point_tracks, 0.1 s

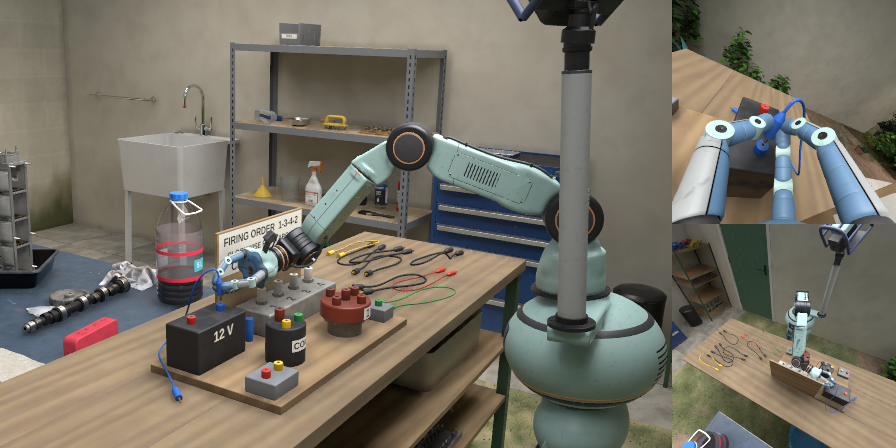R -243 124 1513, -65 28 -71, -76 -17 63, 5, tips 0 -22 146, 5 2 147, -6 2 147. Base. Camera 1491, 3 -97 -24
0: (259.8, 264.4, 1.599)
1: (222.4, 283.8, 1.505)
2: (214.4, 281.2, 1.521)
3: (0.000, -0.022, 0.146)
4: (0.005, 0.002, 0.147)
5: (-0.006, 0.002, 0.147)
base: (0.000, 0.000, 0.000)

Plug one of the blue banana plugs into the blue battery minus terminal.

0: (259.7, 266.1, 1.599)
1: (224.6, 286.1, 1.501)
2: (212.0, 281.8, 1.526)
3: (0.000, -0.003, 0.136)
4: (-0.023, -0.013, 0.124)
5: (0.022, -0.012, 0.124)
